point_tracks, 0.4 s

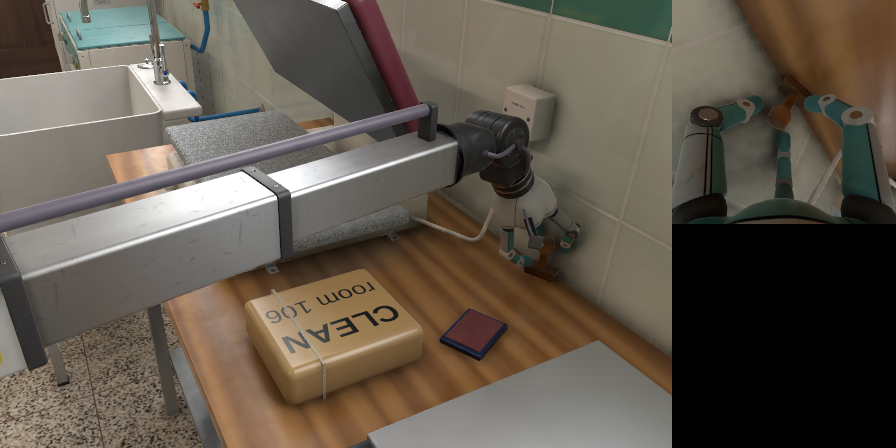R 335 33 979, 48 61 63, -76 -6 64, 54, tips 0 -35 147, 30 17 147, -30 17 147. Camera 573, 0 -87 -50
0: (519.5, 196.1, 0.903)
1: (563.6, 245.3, 0.955)
2: (519.0, 241.5, 1.002)
3: (0.000, -0.035, 0.147)
4: (0.030, 0.017, 0.147)
5: (-0.030, 0.017, 0.147)

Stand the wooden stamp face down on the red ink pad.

0: (522.3, 195.9, 0.904)
1: (562.6, 244.7, 0.960)
2: (524.8, 241.5, 1.000)
3: (0.000, -0.029, 0.147)
4: (0.024, 0.014, 0.147)
5: (-0.024, 0.014, 0.147)
